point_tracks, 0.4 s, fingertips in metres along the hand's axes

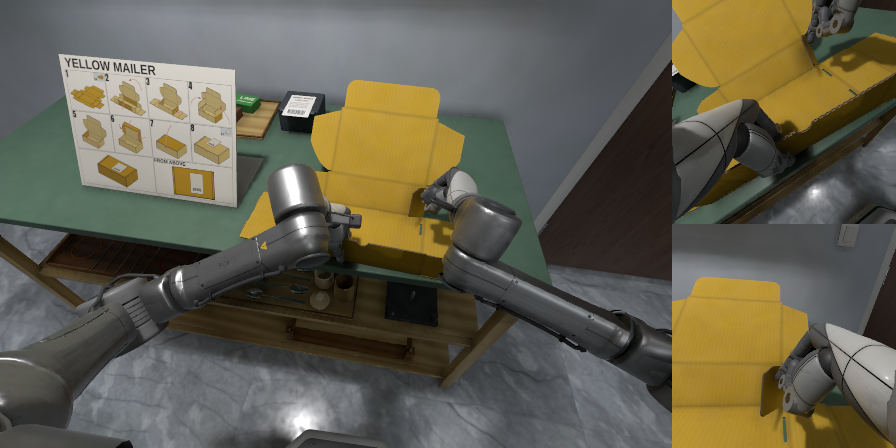R 196 -60 695, -35 14 93, 53 -79 32, 0, tips 22 48 87, 19 51 134, 6 47 80, -11 43 71. L 11 60 664, 12 81 58, -27 59 -76, 0, tips 17 -40 134, 24 -53 135, 6 -53 133, -11 -53 130. Base. Camera 562, 0 -65 -76
0: (465.0, 180.6, 0.584)
1: (422.8, 198.8, 0.691)
2: (426.8, 191.8, 0.698)
3 thumb: (0.022, 0.048, 0.087)
4 index: (0.019, 0.051, 0.134)
5 middle: (0.006, 0.047, 0.080)
6 ring: (-0.011, 0.043, 0.071)
10: (333.1, 203.4, 0.594)
11: (338.9, 255.1, 0.656)
12: (341.4, 248.8, 0.671)
13 thumb: (0.017, -0.040, 0.134)
14 index: (0.024, -0.053, 0.135)
15 middle: (0.006, -0.053, 0.133)
16 ring: (-0.011, -0.053, 0.130)
base: (0.000, 0.000, 0.000)

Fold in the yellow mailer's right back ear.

0: (450.3, 180.4, 0.592)
1: (414.7, 197.0, 0.704)
2: (418.1, 189.4, 0.708)
3 thumb: (0.023, 0.047, 0.087)
4 index: (0.019, 0.050, 0.134)
10: (333.5, 206.4, 0.599)
11: (338.7, 257.8, 0.660)
12: (341.3, 251.6, 0.675)
13 thumb: (0.022, -0.078, 0.114)
14 index: (0.020, -0.032, 0.125)
15 middle: (0.005, -0.047, 0.130)
16 ring: (-0.011, -0.050, 0.128)
